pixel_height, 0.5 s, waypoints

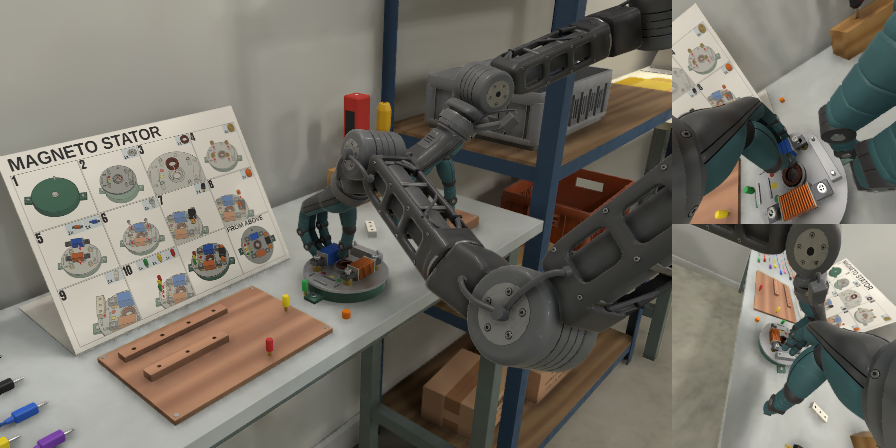R 145 421 984, 0 100 0, -93 0 -36, 86, tips 15 -4 125, 24 97 125, 6 98 125, -10 40 66. L -1 480 967, 6 100 6, 73 0 -68, 19, tips 15 -30 124, 21 -63 125, 4 -64 125, -12 -63 121. Base. Camera 529, 0 41 91, 100 -1 0

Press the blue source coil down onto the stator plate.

R386224078500469500499t500500500m500500500r500500500 L333247050500500500485t501482494i500511497m500505498r500503499
